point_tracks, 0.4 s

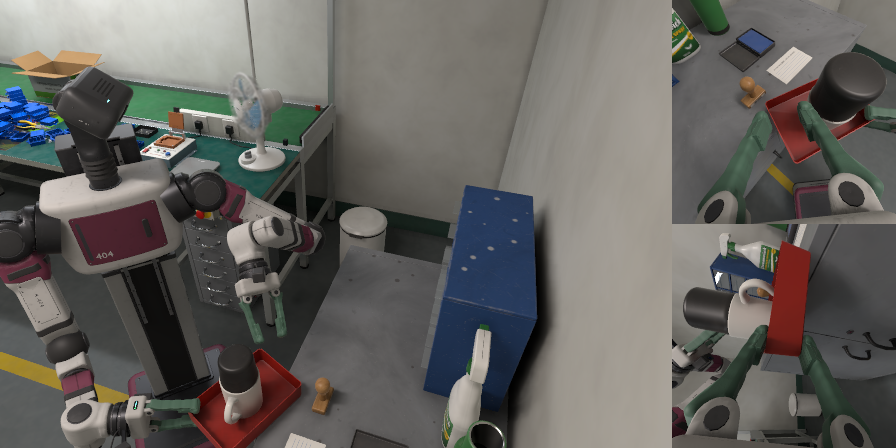R -296 391 909, 98 0 19, -11 80 59, 36. L -139 230 925, 28 94 -20, -84 14 -52, 34. Camera 1743, 0 -80 -61
0: (130.0, 417.1, 0.887)
1: (190.9, 404.7, 0.893)
2: (193.1, 419.4, 0.926)
10: (255.0, 277.3, 0.950)
11: (256.8, 335.7, 0.911)
12: (280.7, 328.7, 0.939)

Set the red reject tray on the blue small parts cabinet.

0: (129.9, 416.9, 0.888)
1: (191.4, 408.9, 0.903)
2: (192.3, 414.3, 0.915)
10: (256.5, 295.4, 0.990)
11: (262.0, 351.6, 0.950)
12: (283.9, 343.3, 0.981)
